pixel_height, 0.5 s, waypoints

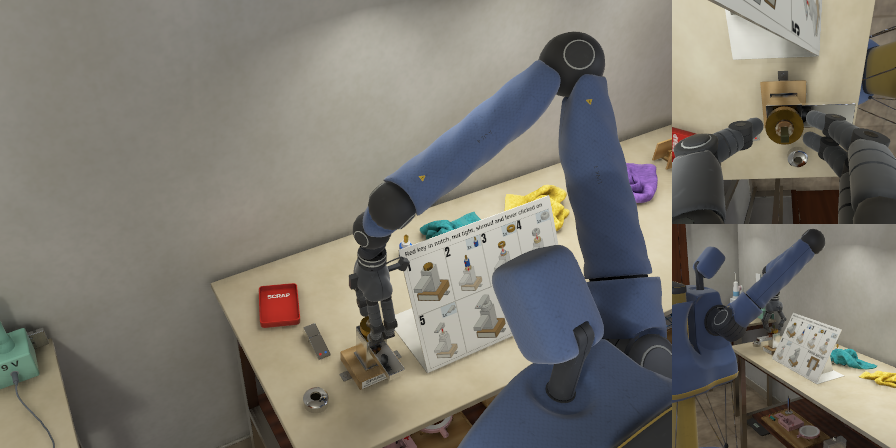R 55 1162 1055, 1 100 0, 36 0 -93, 54, tips 0 -39 176, 15 38 178, -15 37 178. Camera 1316, -1 64 77, 100 2 0

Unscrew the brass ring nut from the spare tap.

R372320154501610500501t500501500i500499500m500500500
